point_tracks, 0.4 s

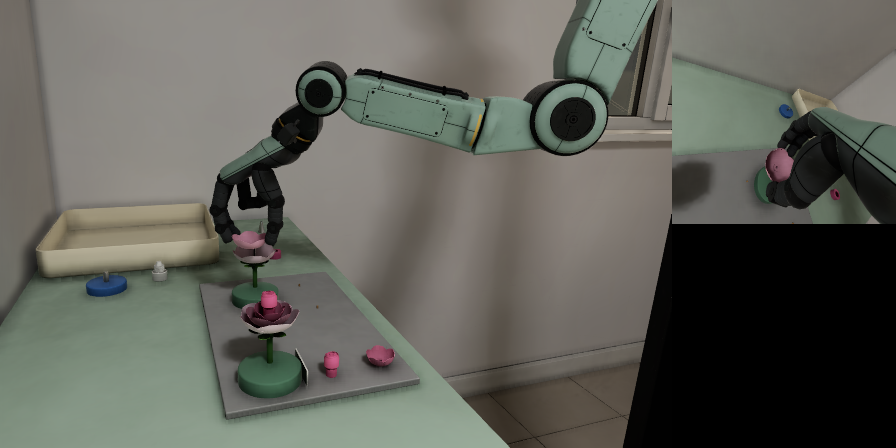R -142 14 819, 0 96 28, -94 -10 34, 54, tips 19 19 148, 31 92 150, 8 92 150, -14 49 77. Camera 387, 2 -96 -26
0: (245.4, 159.0, 0.785)
1: (269.0, 234.2, 0.806)
2: (229.4, 229.4, 0.831)
3: (0.019, 0.019, 0.148)
4: (0.031, 0.092, 0.150)
5: (0.008, 0.092, 0.150)
6: (-0.014, 0.049, 0.077)

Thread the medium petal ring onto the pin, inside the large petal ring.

0: (248.7, 154.1, 0.831)
1: (270.2, 225.4, 0.852)
2: (235.2, 220.5, 0.881)
3: (0.019, 0.020, 0.148)
4: (0.031, 0.091, 0.150)
5: (0.008, 0.091, 0.150)
6: (-0.014, 0.049, 0.078)
